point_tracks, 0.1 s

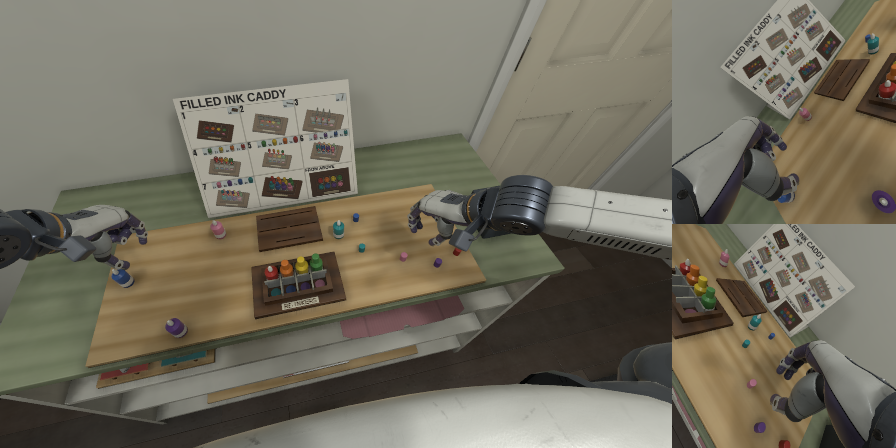R 191 20 646, -4 56 82, -61 -67 43, 30, tips 15 25 124, 24 69 125, 6 69 125, -10 41 66, -21 39 59. L -383 51 569, 0 60 80, -22 78 -59, 24, tips 15 -19 124, 15 -74 126, 6 -43 74, -10 -40 66, -22 -40 59. Base. Camera 1448, 0 -60 -80
0: (443.1, 196.8, 0.547)
1: (432.8, 240.5, 0.635)
2: (415.9, 224.6, 0.656)
3: (0.015, 0.025, 0.124)
4: (0.024, 0.069, 0.125)
5: (0.006, 0.069, 0.125)
6: (-0.010, 0.041, 0.066)
7: (-0.021, 0.039, 0.059)
10: (90.4, 209.2, 0.473)
11: (124.3, 260.1, 0.556)
12: (138.8, 240.4, 0.582)
13: (0.015, -0.019, 0.124)
14: (0.015, -0.074, 0.126)
15: (0.006, -0.043, 0.074)
16: (-0.010, -0.040, 0.066)
17: (-0.022, -0.040, 0.059)
base: (0.000, 0.000, 0.000)

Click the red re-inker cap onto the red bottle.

0: (472.3, 193.4, 0.556)
1: (458.1, 237.0, 0.644)
2: (440.7, 221.5, 0.665)
3: (0.015, 0.024, 0.124)
7: (-0.022, 0.039, 0.058)
10: (90.6, 209.2, 0.473)
11: (124.3, 260.0, 0.556)
12: (138.8, 240.4, 0.582)
15: (0.006, -0.044, 0.074)
